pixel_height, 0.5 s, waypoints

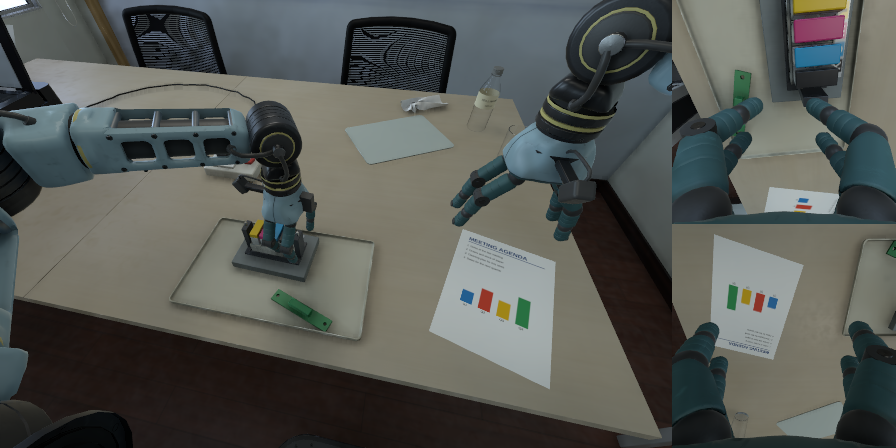R 241 294 278, 0 100 0, -98 0 20, 112, tips 19 -66 131, 19 66 131, -19 66 131, -19 -66 131. L -82 427 345, 1 100 1, 32 -1 95, 38, tips 19 27 131, 19 -27 132, -19 -40 131, -19 40 131. Base. Camera 555, 0 75 67, 100 0 0

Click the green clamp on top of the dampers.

R507215261 L297296061499525499502t500501500i500498500m500511500r500489500 B500500500
